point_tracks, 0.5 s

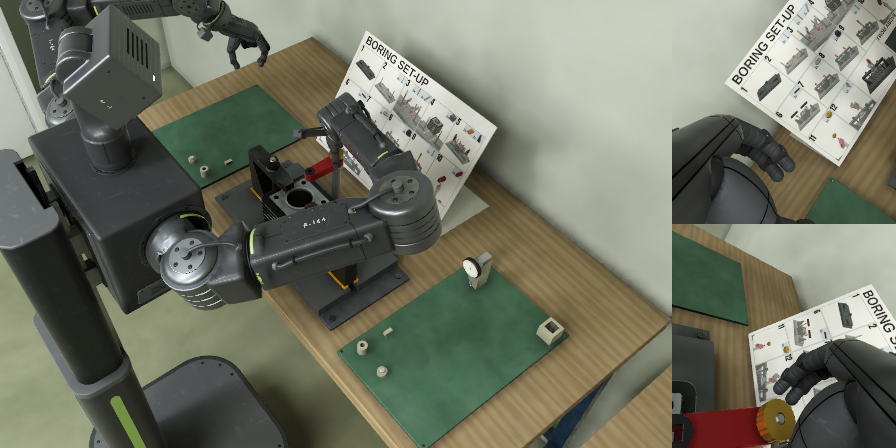R 0 -145 1384, 0 65 76, 3 -76 65, 46, tips 12 7 104, 20 67 105, 5 66 105, -8 34 55, -18 33 50. L -191 -354 1491, 0 65 76, -95 22 -20, 39, tips 13 -13 105, 20 -65 105, 6 -65 106, -8 -34 55, -18 -32 50. Base. Camera 1162, 0 -65 -76
0: (335.1, 105.6, 1.293)
1: (334.7, 163.1, 1.363)
2: (335.7, 140.6, 1.406)
3: (0.012, 0.007, 0.104)
4: (0.020, 0.067, 0.105)
5: (0.005, 0.066, 0.105)
6: (-0.008, 0.034, 0.055)
7: (-0.018, 0.033, 0.050)
10: (242.3, 13.1, 1.400)
11: (234.4, 63.8, 1.485)
12: (260.9, 59.0, 1.497)
13: (0.013, -0.013, 0.105)
14: (0.020, -0.065, 0.105)
15: (0.006, -0.065, 0.106)
16: (-0.008, -0.034, 0.055)
17: (-0.018, -0.032, 0.050)
base: (0.000, 0.000, 0.000)

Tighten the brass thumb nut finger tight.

0: (335.1, 106.6, 1.291)
1: (344.1, 159.5, 1.369)
2: (326.2, 145.8, 1.395)
3: (0.012, 0.014, 0.105)
4: (0.020, 0.063, 0.105)
5: (0.005, 0.063, 0.105)
10: (242.2, 13.0, 1.400)
11: (234.3, 63.9, 1.485)
12: (261.0, 59.0, 1.497)
